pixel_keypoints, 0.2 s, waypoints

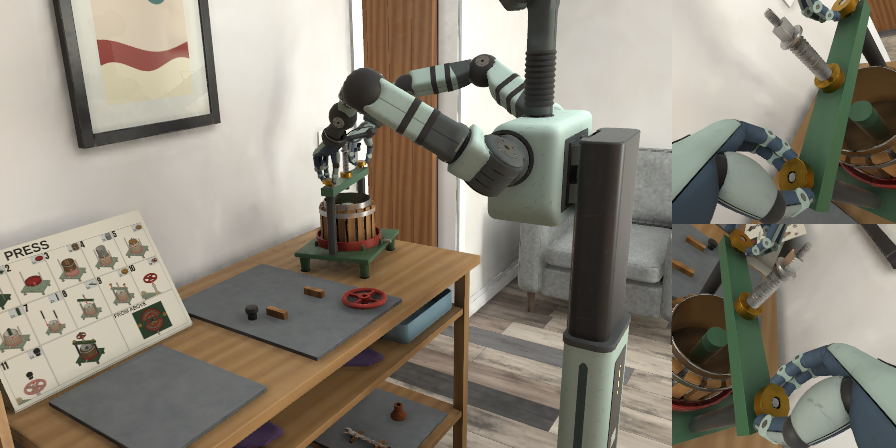R 73 -190 1829, 7 95 29, -95 15 -27, 27, tips 12 18 104, 20 57 105, 5 58 104, -8 34 52. L -17 -121 1626, 5 95 30, 56 22 -80, 26, tips 13 -20 104, 20 -58 105, 5 -59 105, -8 -34 51. Base. Camera 643, -5 -95 -30

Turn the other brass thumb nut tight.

R521345499528404495518405504t503525493i499489497m500488495r500500498 L490365499493433501492429497t499486497i499507499m500507499r500500499 B500500500
